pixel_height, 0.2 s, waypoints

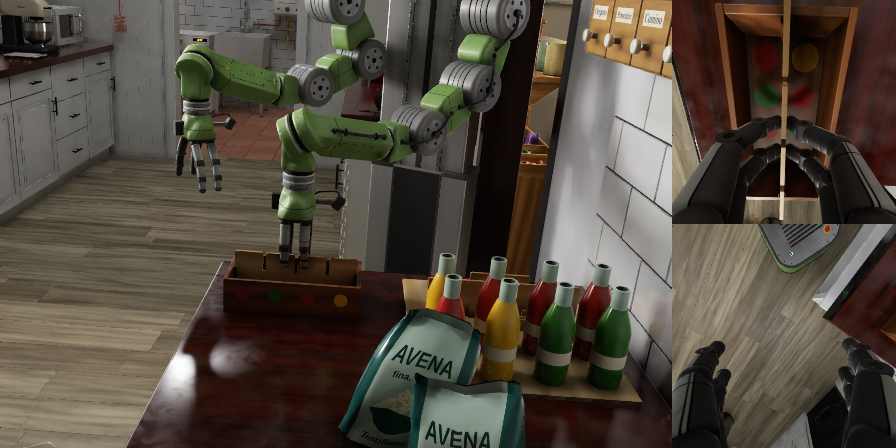R -294 440 1515, 0 100 0, 53 0 -85, 126, tips 18 -74 147, 18 74 147, -18 74 147, -18 -74 147. L -51 513 1233, 0 100 0, -5 0 -100, 0, tips 18 7 146, 18 -8 146, -18 -8 146, -18 7 146. Base. Camera 604, 2 33 94, 100 -6 0

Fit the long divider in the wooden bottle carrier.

R197177164i500500500m500500500 L294267073500500500500t500489494i500517491m500516492r500485492 B500500500
